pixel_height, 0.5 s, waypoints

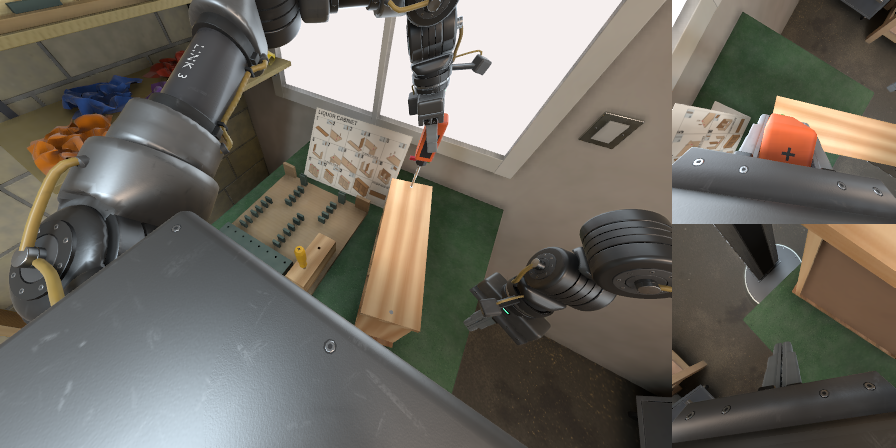R 294 517 99, -22 97 -11, -47 0 88, 0. L 229 322 464, 33 94 -8, -28 1 -96, 42. Base. Head 34 55. Camera 762, 0 82 57, 100 0 0

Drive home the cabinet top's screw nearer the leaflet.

R471322243500500500505 L434132460498502501490 B500500500
